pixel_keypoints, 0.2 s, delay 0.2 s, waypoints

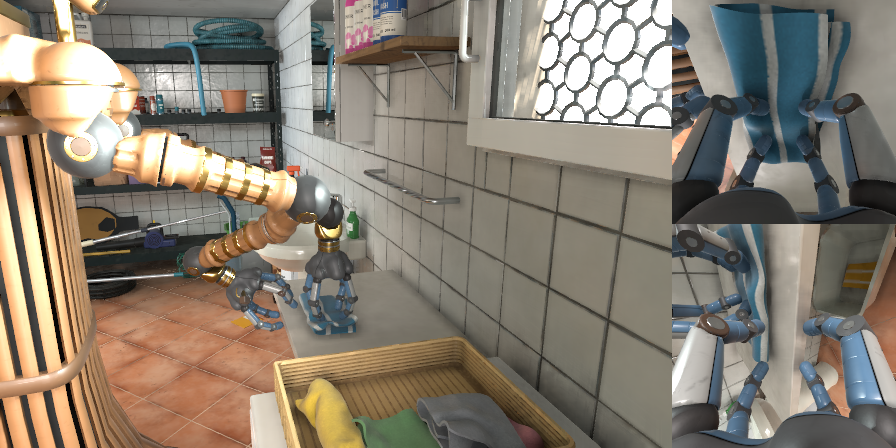R -156 248 1411, 78 52 35, -59 41 70, 80, tips 0 -50 179, 50 0 179, 0 50 179, -49 0 179. L -17 243 1359, 1 97 25, 55 -21 81, 64, tips 0 42 179, 41 0 179, 0 -41 178, -41 0 179. Base. Camera 611, -1 -97 -25

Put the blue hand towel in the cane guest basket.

R412595500454617502439631498i500500500m500500500r500500500 L492568501500621498486635503i501500501m500500500r499499501 B500500500
